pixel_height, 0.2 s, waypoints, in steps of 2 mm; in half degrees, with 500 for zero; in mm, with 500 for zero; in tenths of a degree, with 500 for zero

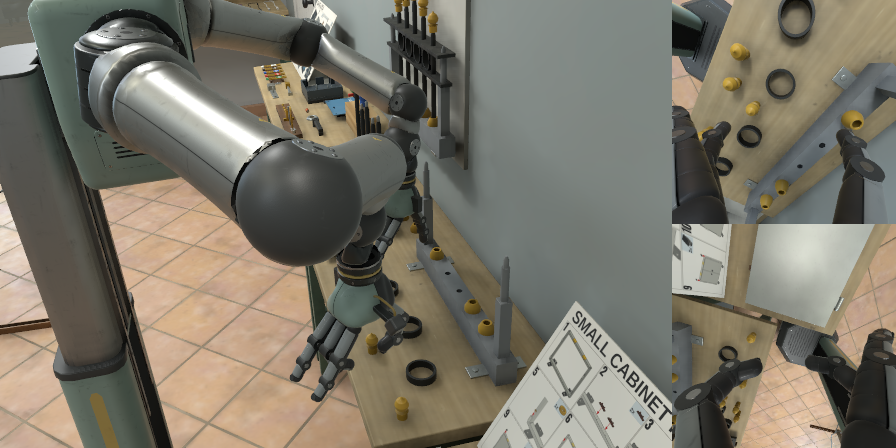R -7 620 725, 0 100 0, -84 0 -55, 44, tips 0 -32 129, 23 96 135, 0 30 131, -23 102 129. L 80 713 1186, -4 100 -3, 75 5 66, 124, tips 0 72 145, 23 -102 130, 0 -70 147, -23 -103 129. Base. Camera 1618, -4 48 88, 100 8 0

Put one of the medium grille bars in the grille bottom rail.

R365358499500500500501t500500500i500504496m500501500r500500501 L399237459500500500482t500489500i500499499m500510500r500500500 B500500500
